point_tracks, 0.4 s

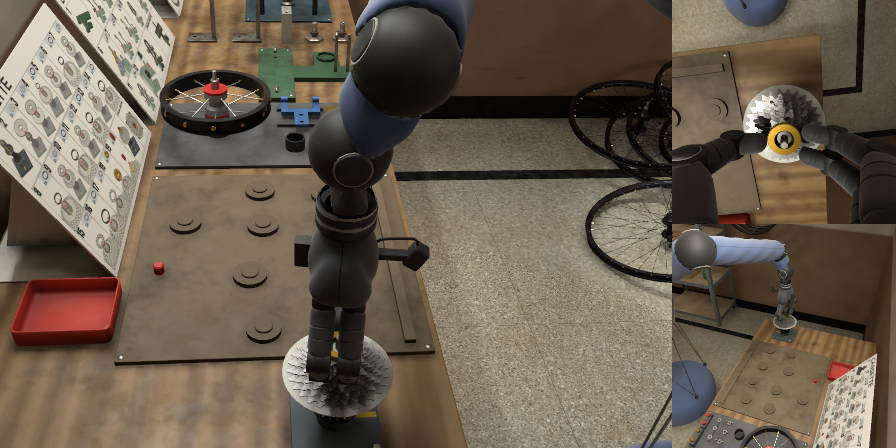R 2 139 796, -4 79 62, -9 61 -79, 38, tips 0 -31 158, 15 30 160, -15 29 161. Base. Camera 728, 4 -78 -62
0: (341.8, 266.5, 0.722)
1: (338.9, 326.8, 0.819)
2: (334.3, 365.4, 0.773)
3: (0.000, -0.031, 0.158)
4: (0.015, 0.030, 0.160)
5: (-0.015, 0.029, 0.161)
base: (0.000, 0.000, 0.000)

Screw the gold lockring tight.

0: (341.5, 267.1, 0.720)
1: (320.7, 331.3, 0.811)
2: (353.1, 361.8, 0.778)
3: (0.000, -0.030, 0.158)
5: (-0.015, 0.029, 0.160)
